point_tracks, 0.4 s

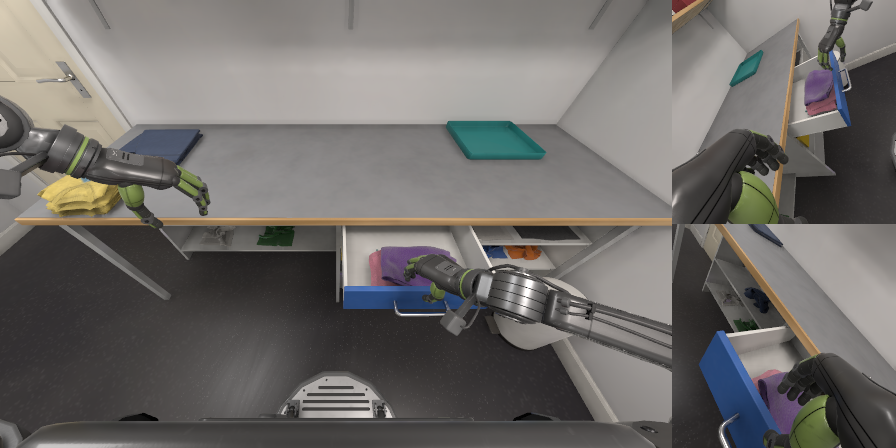R 201 154 548, -5 58 82, -50 -72 48, 43, tips 15 18 124, 21 76 125, 4 76 125, -13 77 121, -27 79 109. L -294 -17 421, 1 65 76, -88 36 -30, 63, tips 15 -8 125, 21 -85 125, 4 -85 125, -13 -86 122, -28 -88 109. Base. Head 0 49. Camera 1353, 0 -66 -75
0: (438.0, 265.0, 0.450)
1: (426.1, 297.1, 0.533)
2: (408.8, 275.1, 0.563)
3: (0.015, 0.018, 0.124)
4: (0.021, 0.076, 0.125)
5: (0.004, 0.076, 0.125)
6: (-0.013, 0.077, 0.121)
7: (-0.027, 0.079, 0.109)
10: (135.0, 158.4, 0.331)
11: (154.1, 222.0, 0.409)
12: (202.1, 206.5, 0.434)
13: (0.015, -0.008, 0.125)
14: (0.021, -0.085, 0.125)
15: (0.004, -0.085, 0.125)
16: (-0.013, -0.086, 0.122)
17: (-0.028, -0.088, 0.109)
base: (0.000, 0.000, 0.000)
head: (-0.001, 0.849)

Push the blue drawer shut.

0: (455.5, 277.0, 0.455)
1: (437.4, 305.7, 0.541)
2: (426.4, 280.6, 0.573)
5: (0.004, 0.075, 0.124)
7: (-0.027, 0.078, 0.109)
10: (134.9, 158.4, 0.330)
11: (153.9, 222.1, 0.409)
12: (202.1, 206.5, 0.434)
13: (0.014, -0.007, 0.125)
14: (0.021, -0.086, 0.126)
15: (0.004, -0.086, 0.125)
head: (0.001, 0.849)
